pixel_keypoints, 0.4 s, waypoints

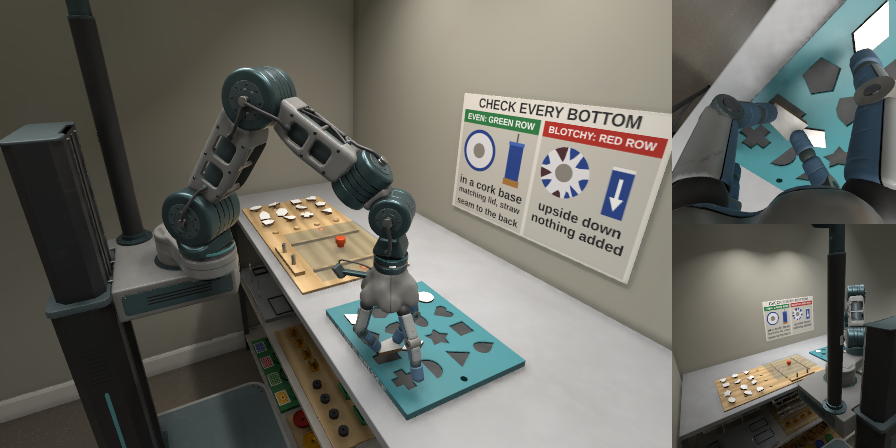R 98 221 745, 2 92 40, 90 -18 39, 28, tips 0 -23 157, 97 0 156, 0 23 158, -97 0 156. Base. Camera 558, -1 -92 -40

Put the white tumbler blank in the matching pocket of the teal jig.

R552599508542681512557674504t500509496i500500500m500482492r500500500
